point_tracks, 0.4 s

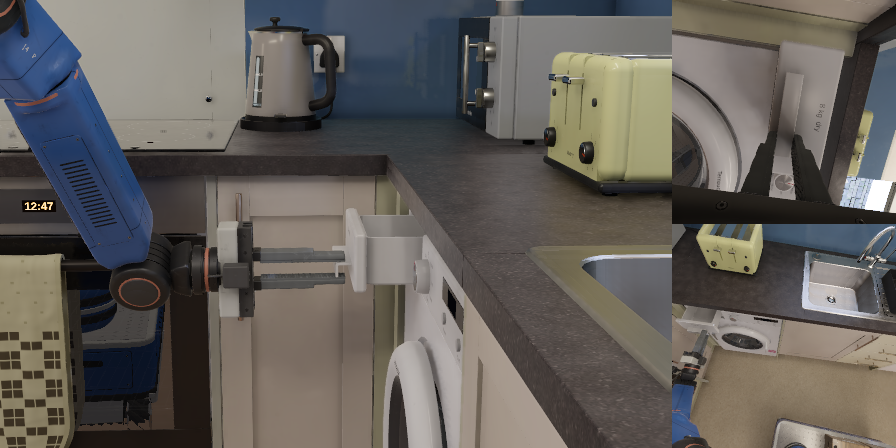R 1 62 1325, 100 -2 4, -1 -98 -21, 21. Camera 997, 0 -98 -21
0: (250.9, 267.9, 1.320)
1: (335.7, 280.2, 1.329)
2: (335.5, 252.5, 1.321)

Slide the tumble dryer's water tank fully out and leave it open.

0: (206.8, 268.2, 1.316)
1: (292.0, 273.4, 1.323)
2: (291.7, 259.6, 1.319)
